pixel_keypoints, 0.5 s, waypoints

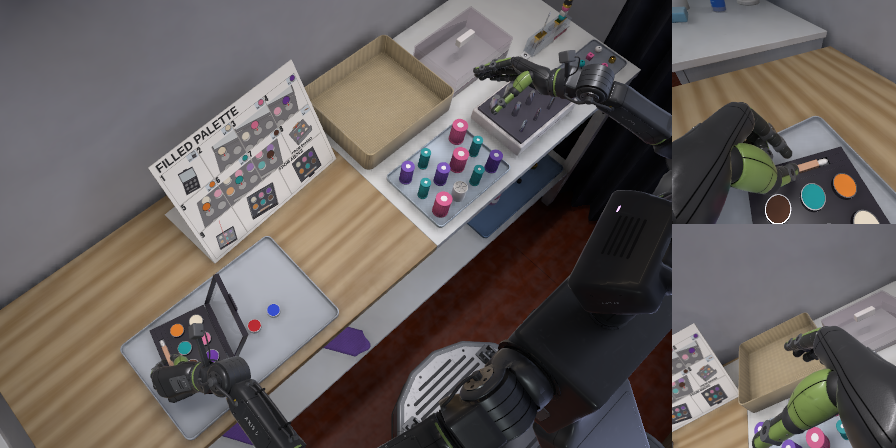R 336 -298 1380, -84 41 36, -20 -84 51, 96, tips 15 -12 123, 21 106 124, 4 106 125, -13 107 122, -28 104 102. L -357 293 1327, -30 -12 95, 88 -41 22, 0, tips 15 -36 125, 16 -58 126, 7 -44 74, -10 -40 66, -21 -39 59. Base. Camera 1378, 1 -46 -89

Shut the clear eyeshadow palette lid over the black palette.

R700258500658328500641271500 L336701478348685483338689485t500488497i502512497m500500498r500499498l500500499
